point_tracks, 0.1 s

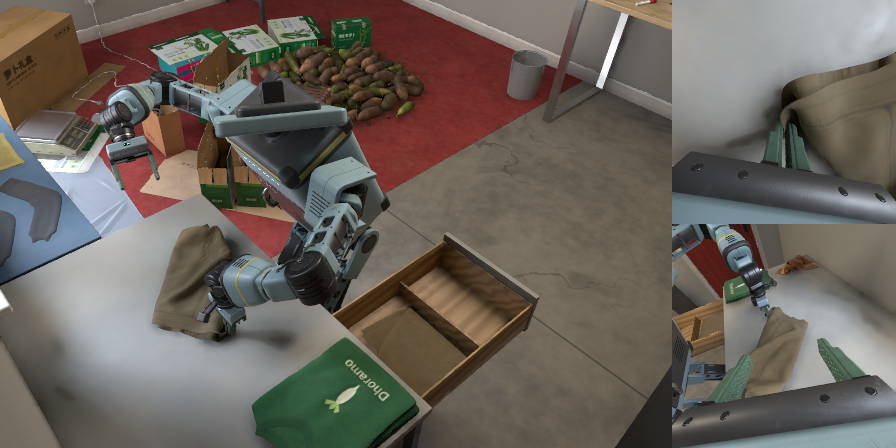R -565 -125 1729, 38 91 -15, -88 31 -36, 90. L -296 293 1692, -2 73 68, -66 -52 54, 6. Base. Camera 1558, 2 -74 -68
0: (124.7, 142.3, 1.747)
1: (157.4, 174.1, 1.749)
2: (119.2, 185.0, 1.710)
10: (225.4, 299.7, 1.610)
11: (227.0, 324.5, 1.699)
12: (232.2, 330.2, 1.685)
base: (0.000, 0.000, 0.000)

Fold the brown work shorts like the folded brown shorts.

0: (124.6, 142.4, 1.747)
1: (157.3, 174.3, 1.748)
2: (119.1, 185.2, 1.709)
10: (224.9, 298.0, 1.606)
11: (227.0, 322.8, 1.695)
12: (232.2, 328.7, 1.681)
